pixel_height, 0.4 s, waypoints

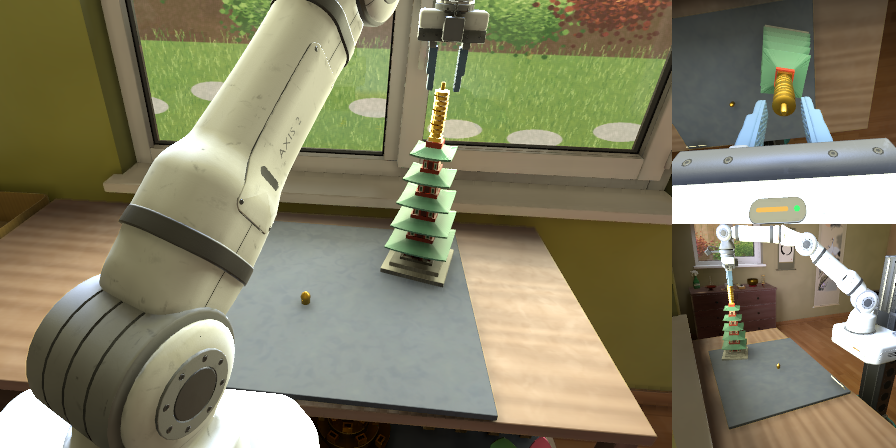R 199 187 818, 0 100 -1, 99 0 -15, 36. Base. Camera 600, 1 51 86, 100 -2 0

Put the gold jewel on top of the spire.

R440078426500501500500 B500500500
